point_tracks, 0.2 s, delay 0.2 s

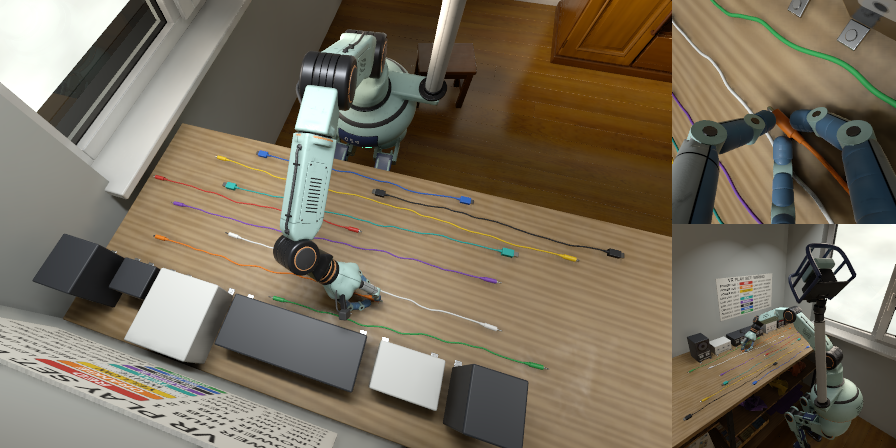R 83 177 851, 65 47 60, -70 7 71, 16, tips 0 -17 147, 14 6 146, -14 7 146. Base. Camera 1649, -6 -41 -91
0: (337.3, 276.9, 0.780)
1: (374.9, 295.9, 0.839)
2: (363.4, 294.8, 0.864)
3: (0.000, -0.017, 0.147)
4: (0.014, 0.006, 0.146)
5: (-0.014, 0.007, 0.146)
base: (0.000, 0.000, 0.000)

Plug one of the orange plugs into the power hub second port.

0: (337.6, 277.2, 0.781)
1: (372.4, 295.9, 0.846)
2: (366.1, 295.2, 0.860)
3: (0.000, -0.007, 0.142)
4: (0.002, 0.001, 0.140)
5: (-0.003, 0.002, 0.140)
